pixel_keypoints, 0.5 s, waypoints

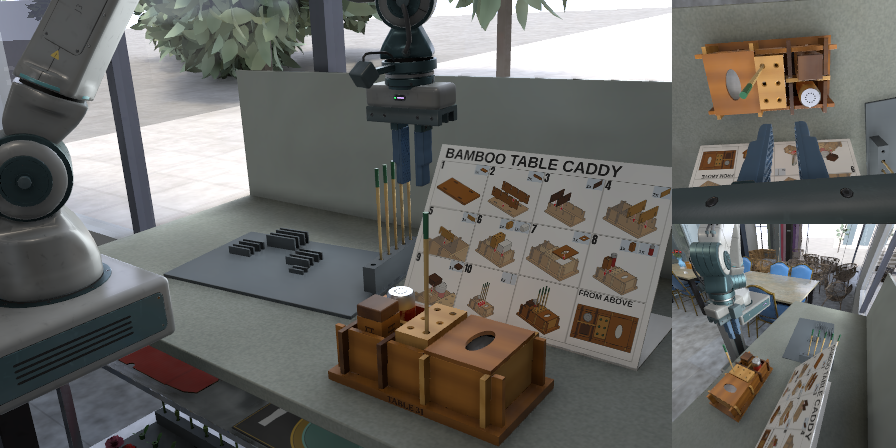R 103 -65 923, 7 95 32, -77 -15 62, 19. Base. Camera 1345, -7 -95 -32

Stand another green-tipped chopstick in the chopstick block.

R547283701562396696539393692 B500500500
